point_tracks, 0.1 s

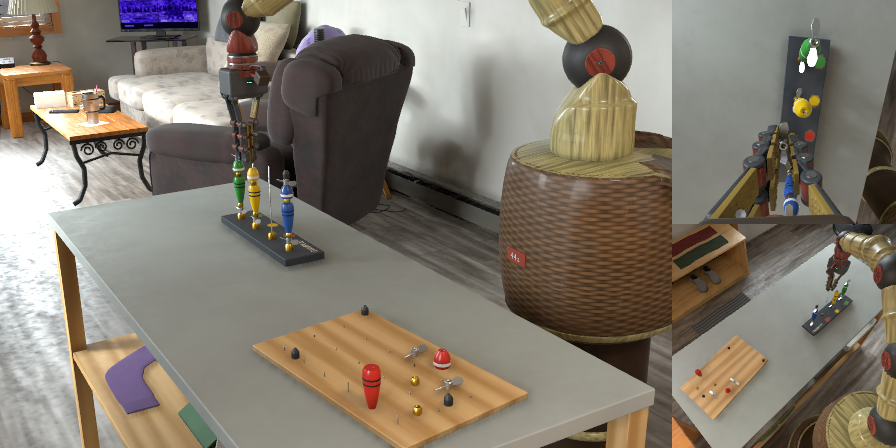R -188 -154 1837, 2 95 31, 80 -20 56, 10. Base. Camera 628, -3 -95 -31
0: (243.4, 94.3, 1.801)
1: (240.4, 151.8, 1.829)
2: (252.4, 149.6, 1.846)
base: (0.000, 0.000, 0.000)

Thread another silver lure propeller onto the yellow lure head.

0: (245.5, 83.0, 1.821)
1: (244.8, 139.6, 1.853)
2: (252.9, 138.2, 1.864)
